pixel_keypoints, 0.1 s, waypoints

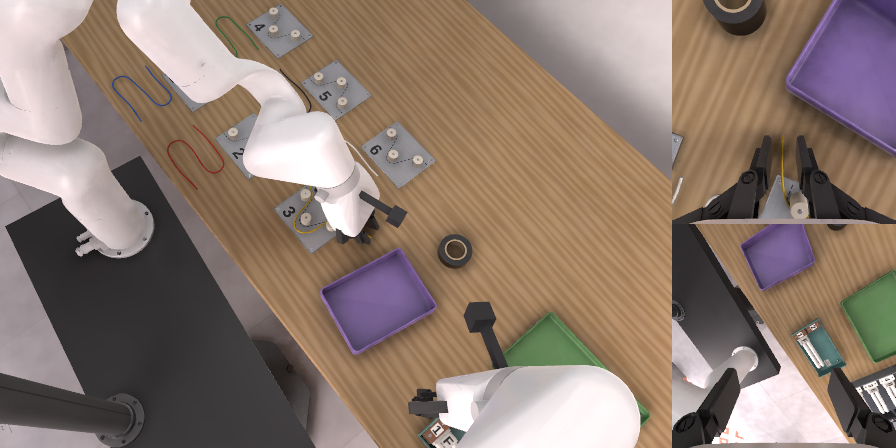R 152 213 688, -16 25 95, 98 -2 17, 89. L 52 6 1050, 33 53 78, -49 80 -34, 26. Camera 1808, 2 -38 -92

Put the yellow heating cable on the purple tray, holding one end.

R668768500 L507449508521519507533489507
